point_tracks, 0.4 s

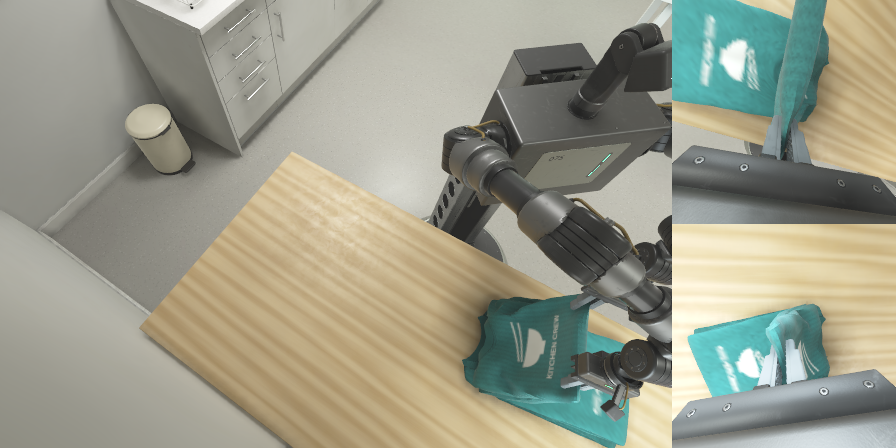R 523 358 838, -21 53 82, -91 -41 3, 8. L 596 201 918, -23 58 78, -91 -41 3, 9. Base. Camera 1937, -1 -46 -89
0: (612.8, 372.3, 0.739)
1: (574.7, 385.8, 0.837)
2: (563.2, 380.6, 0.838)
10: (618.4, 282.5, 0.825)
11: (572.6, 302.5, 0.919)
12: (583.6, 307.4, 0.918)
base: (0.000, 0.000, 0.000)

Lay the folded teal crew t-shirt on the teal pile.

0: (623.1, 378.8, 0.748)
1: (582.1, 390.6, 0.847)
2: (571.9, 386.0, 0.847)
10: (627.4, 289.5, 0.834)
11: (580.3, 308.1, 0.927)
12: (590.0, 312.6, 0.928)
